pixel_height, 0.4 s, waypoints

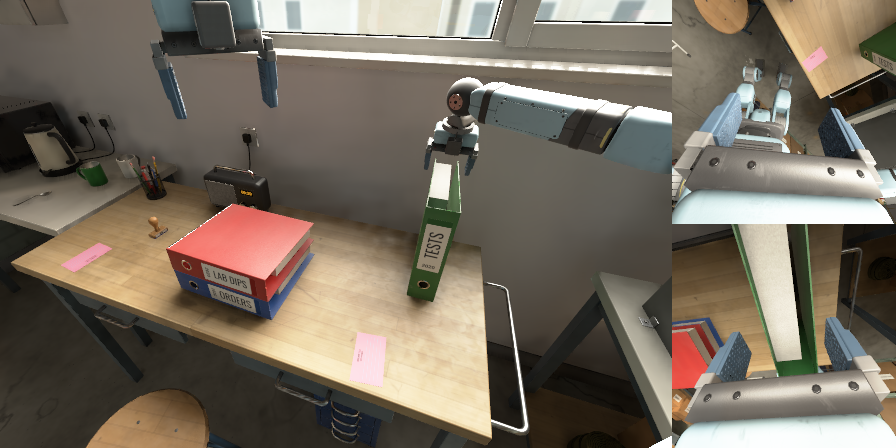R 289 338 699, 4 99 13, 95 0 -32, 90. L -132 93 370, 0 100 0, 90 0 43, 94. Camera 700, 0 60 80, 100 0 0

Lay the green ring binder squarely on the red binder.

R442189280500499499500 L225098607
